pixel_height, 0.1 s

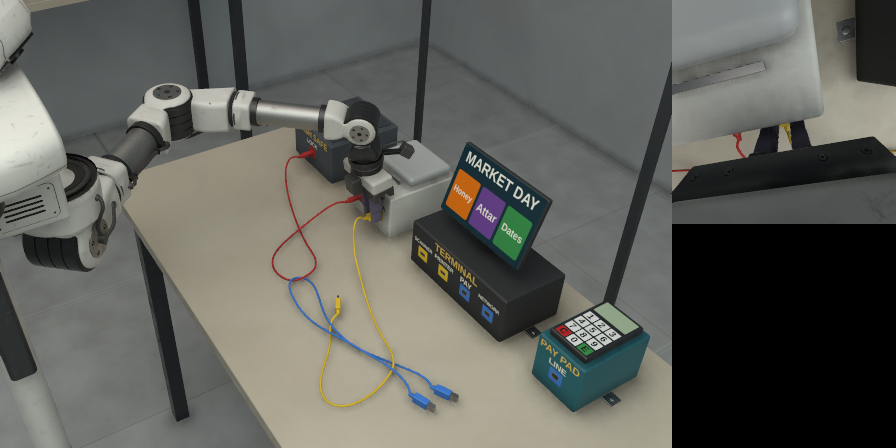R 72 957 1269, 12 99 7, 51 0 -86, 16. Base. Camera 1006, 0 61 79, 100 0 0

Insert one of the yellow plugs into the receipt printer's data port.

R370213049501500498484 B500500500
